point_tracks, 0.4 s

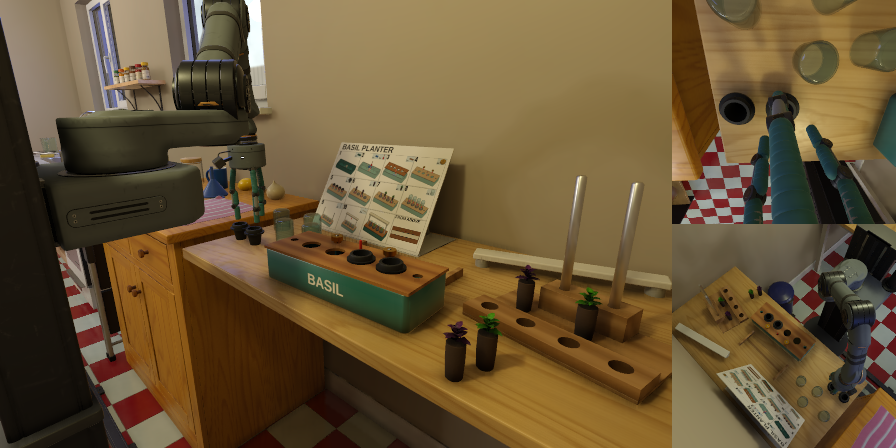R -240 -27 1111, 2 96 29, 100 -2 -2, 66. Base. Camera 370, -2 -96 -28
0: (247.5, 171.9, 1.077)
1: (236.2, 213.9, 1.112)
2: (266.2, 213.3, 1.110)
base: (0.000, 0.000, 0.000)

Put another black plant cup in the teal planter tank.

0: (248.4, 177.4, 1.082)
1: (237.2, 219.1, 1.118)
2: (267.0, 218.5, 1.116)
